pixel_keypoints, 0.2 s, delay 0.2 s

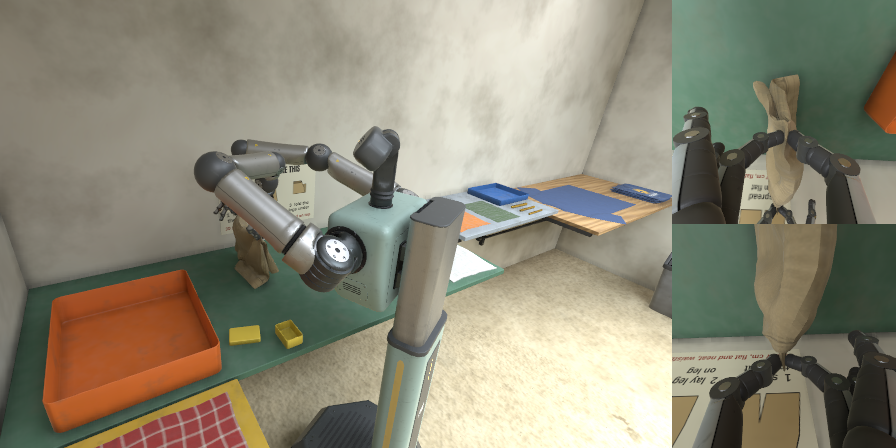R -409 -53 1506, -21 79 58, -81 19 -55, 1, tips 0 -11 143, 23 78 145, 0 8 144, -23 85 143. L -275 44 1325, -20 79 58, -84 16 -51, 0, tips 0 12 143, 23 -88 140, 0 -6 144, -23 -78 145. Base. Camera 830, 7 -91 -42

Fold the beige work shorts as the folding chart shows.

R407447511407483508404484512t500519491i500500500m500471483r500504497 L432481512428520513430519509t500481490i500500500m500527483r500500500 B500500500
